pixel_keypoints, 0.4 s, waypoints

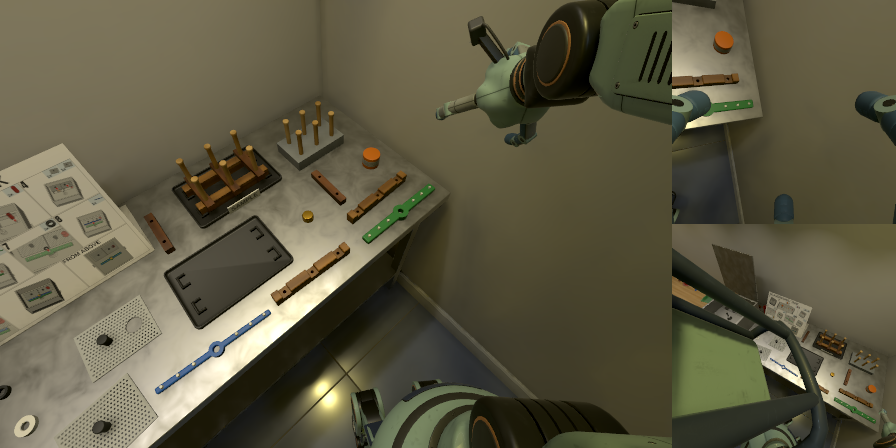R 240 -190 510, 9 -18 98, 98 -16 -12, 119, tips 0 -68 147, 58 33 147, -58 33 147. Base. Head -8 58. Camera 736, 0 -53 -85

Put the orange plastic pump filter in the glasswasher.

R662332702609375658665334664t500511500i484491500m516491500
